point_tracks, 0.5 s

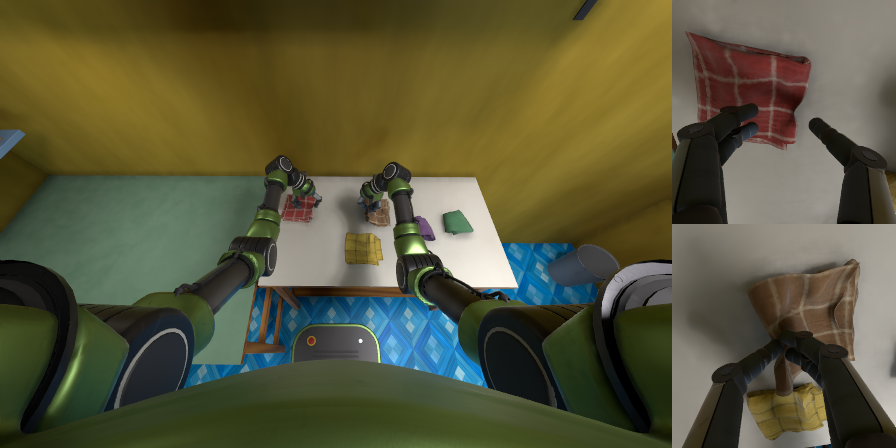R 141 -70 965, 2 46 89, 99 13 -9, 0, tips 0 -10 146, 12 4 148, -12 8 147. L -124 -84 978, 2 48 88, 100 3 -3, 56, tips 0 37 146, 12 -36 146, -12 -36 147. Base. Head 0 60. Camera 856, 0 -49 -87
0: (371.1, 190.1, 0.859)
1: (365.3, 206.4, 0.966)
2: (370.0, 206.9, 0.964)
3: (0.000, -0.010, 0.146)
4: (0.012, 0.004, 0.148)
5: (-0.012, 0.008, 0.147)
10: (302.6, 186.7, 0.872)
11: (315.2, 203.9, 0.976)
12: (298.0, 203.5, 0.979)
13: (0.000, 0.037, 0.146)
14: (0.012, -0.036, 0.146)
15: (-0.012, -0.036, 0.147)
base: (0.000, 0.000, 0.000)
head: (-0.001, 1.051)

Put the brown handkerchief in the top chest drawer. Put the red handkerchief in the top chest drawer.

3: (0.000, 0.005, 0.140)
4: (0.012, -0.007, 0.143)
5: (-0.012, -0.001, 0.143)
10: (303.8, 188.4, 0.878)
11: (316.2, 205.4, 0.982)
12: (299.0, 204.9, 0.985)
head: (-0.001, 1.048)
